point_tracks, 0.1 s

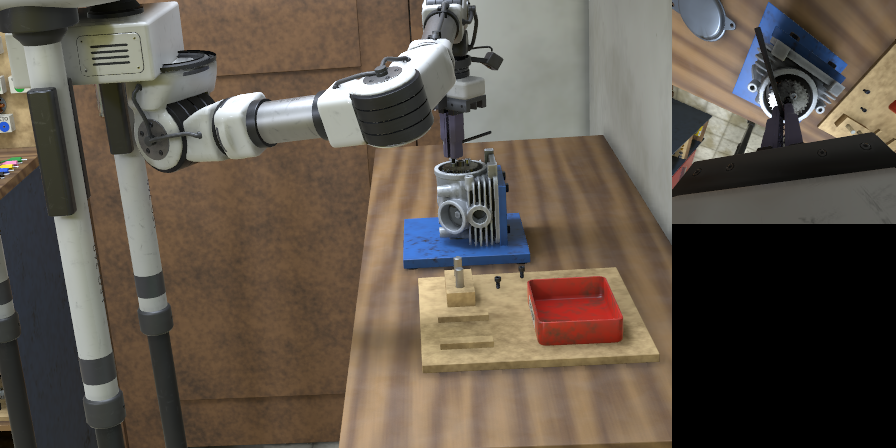R 190 -120 1816, 8 94 32, 65 20 -73, 4. Base. Camera 657, -8 -94 -32
0: (448.6, 75.9, 1.777)
1: (446.7, 147.8, 1.825)
2: (457.6, 150.0, 1.807)
base: (0.000, 0.000, 0.000)

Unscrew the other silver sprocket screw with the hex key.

0: (448.8, 76.7, 1.777)
1: (446.5, 149.5, 1.819)
2: (458.4, 149.8, 1.812)
